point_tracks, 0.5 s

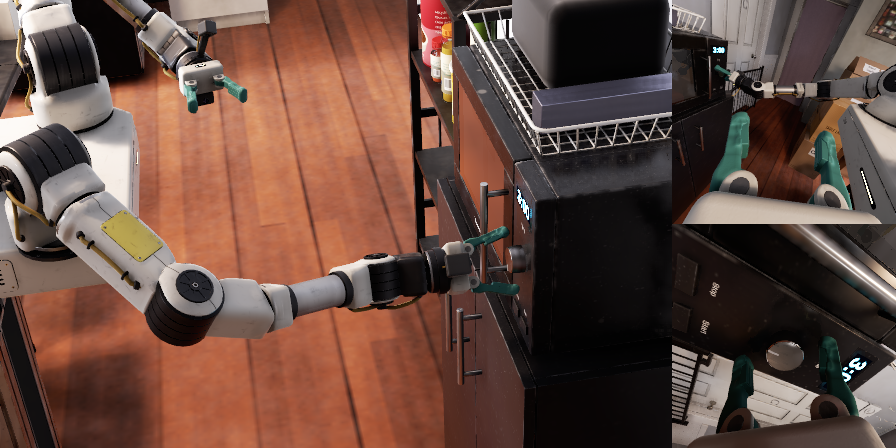R 254 56 1672, 99 -13 8, -15 -97 18, 72. L -197 -207 1861, 43 54 -72, -90 24 -35, 72. Camera 2006, -7 -83 -56
0: (426.0, 271.5, 1.663)
1: (510.3, 290.6, 1.664)
2: (499.6, 230.5, 1.681)
10: (192.0, 66.2, 1.948)
11: (189.9, 103.9, 1.845)
12: (242.0, 92.7, 1.878)

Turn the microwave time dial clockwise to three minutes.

0: (366.2, 279.4, 1.657)
1: (450.9, 298.4, 1.657)
2: (440.7, 238.0, 1.674)
10: (191.7, 66.3, 1.948)
11: (189.6, 103.9, 1.845)
12: (241.7, 92.7, 1.877)
